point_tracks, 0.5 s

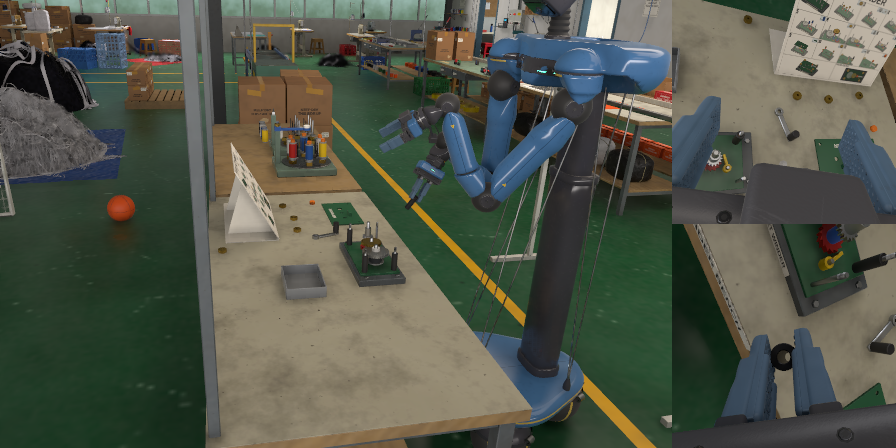R 280 -94 1971, -48 88 2, -86 -47 -20, 18. L 154 -269 1794, -84 42 35, 5 -59 80, 94. Base. Camera 1621, 3 -93 -37
0: (431.2, 166.1, 1.968)
1: (419.2, 198.8, 1.974)
2: (410.2, 193.6, 1.967)
10: (416.7, 120.7, 1.752)
11: (382.9, 130.6, 1.840)
12: (383.7, 147.4, 1.748)
base: (0.000, 0.000, 0.000)

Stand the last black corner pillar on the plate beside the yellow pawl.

0: (418.6, 165.9, 1.966)
1: (408.7, 198.8, 1.964)
2: (403.5, 196.6, 1.961)
10: (416.6, 120.6, 1.752)
11: (382.8, 130.6, 1.841)
12: (383.7, 147.3, 1.749)
